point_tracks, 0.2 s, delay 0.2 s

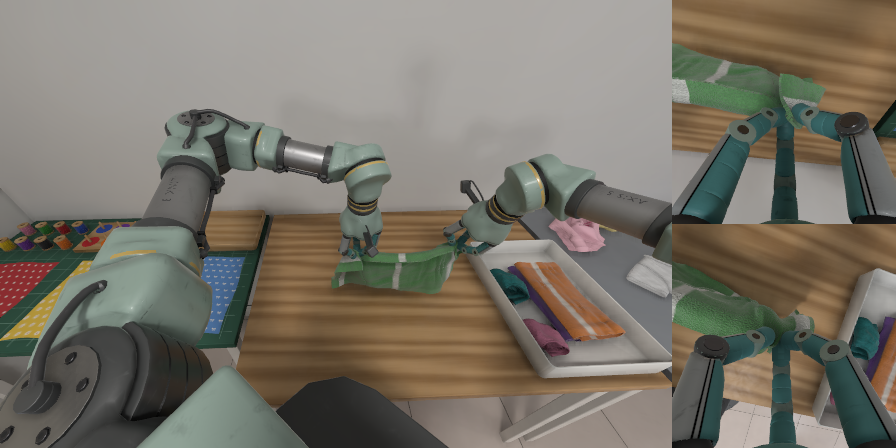R 302 47 609, -6 47 88, 98 20 -4, 3, tips 0 -19 146, 6 1 145, -4 -1 144. L 55 64 617, 2 67 74, -78 47 -41, 2, tips 0 17 147, 4 -1 148, -6 -2 149. Base. Head 37 39. Camera 1441, 0 -77 -63
0: (489.8, 218.4, 0.504)
1: (455.2, 241.6, 0.610)
2: (464.7, 243.5, 0.609)
3: (0.000, -0.019, 0.146)
4: (0.006, 0.001, 0.145)
5: (-0.004, -0.001, 0.144)
10: (360.2, 215.1, 0.528)
11: (354.2, 251.6, 0.612)
12: (360.9, 247.0, 0.621)
13: (0.000, 0.017, 0.147)
14: (0.004, -0.001, 0.148)
15: (-0.006, -0.002, 0.149)
base: (0.000, 0.000, 0.000)
head: (0.650, 0.682)

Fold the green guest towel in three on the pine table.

0: (493.8, 228.5, 0.495)
1: (457.8, 252.4, 0.599)
2: (470.4, 254.8, 0.597)
3: (0.000, -0.004, 0.138)
4: (-0.014, -0.008, 0.131)
5: (0.016, -0.009, 0.131)
10: (362.4, 223.0, 0.512)
11: (353.1, 262.0, 0.591)
12: (365.7, 254.0, 0.607)
13: (0.000, -0.001, 0.138)
14: (-0.022, 0.013, 0.128)
15: (0.022, 0.013, 0.128)
head: (0.649, 0.682)
